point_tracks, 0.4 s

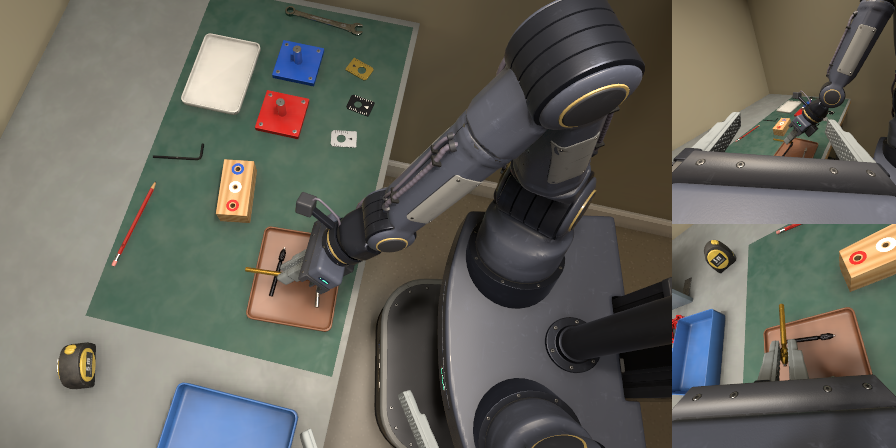R -78 79 853, -67 38 64, 19 -75 64, 10. L 26 215 572, -36 -86 37, 91 -22 36, 110. Camera 919, 0 -33 -95
0: (336.7, 245.8, 0.776)
1: (284.7, 279.0, 0.843)
2: (289.2, 264.2, 0.862)
10: (404.0, 539.7, 0.527)
11: (410.3, 400.1, 0.595)
12: (303.9, 443.0, 0.549)

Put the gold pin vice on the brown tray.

0: (347.2, 279.1, 0.806)
1: (298.5, 303.9, 0.881)
2: (297.5, 292.3, 0.888)
10: (404.1, 540.3, 0.527)
11: (410.4, 400.7, 0.595)
12: (304.1, 443.6, 0.548)
